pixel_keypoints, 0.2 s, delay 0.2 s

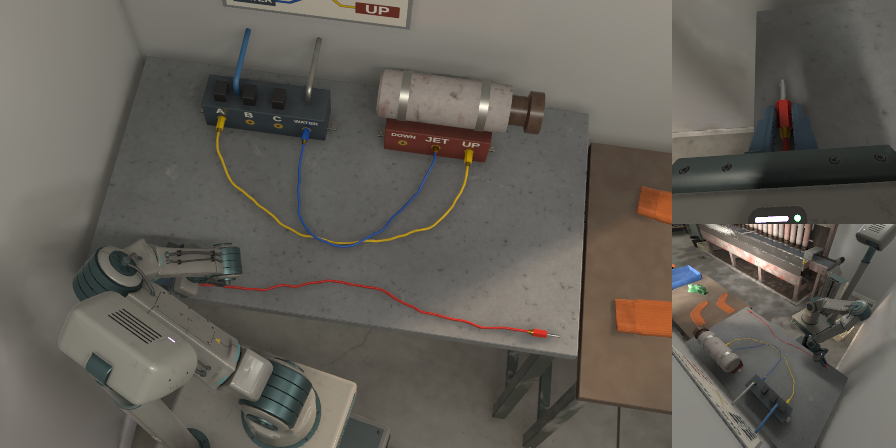R -401 119 1995, -74 17 65, 15 -90 40, 16. Base. Camera 2743, -1 -41 -91

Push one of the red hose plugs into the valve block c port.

R355546478322557483325545479 B500500500
